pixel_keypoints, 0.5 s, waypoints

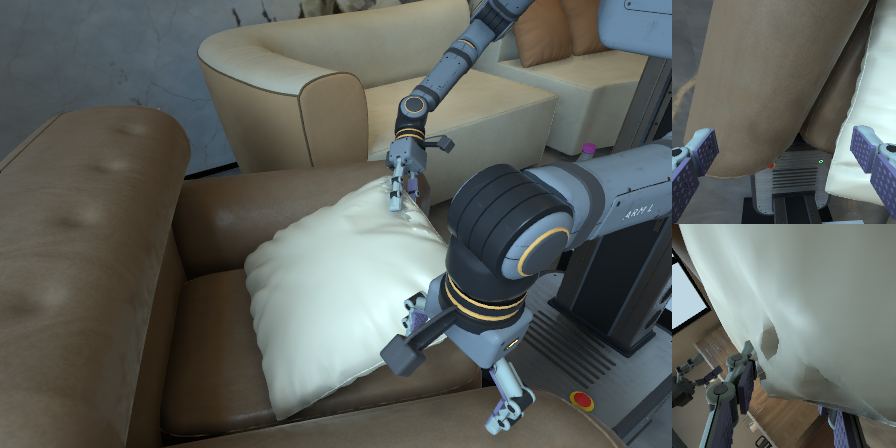R 136 -33 856, -15 92 -36, 62 37 69, 40. L 125 167 455, 1 74 67, -57 -55 61, 106. Camera 1109, -2 -82 -58

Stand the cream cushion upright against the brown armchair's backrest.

R479310361474403401500403382 L637630500
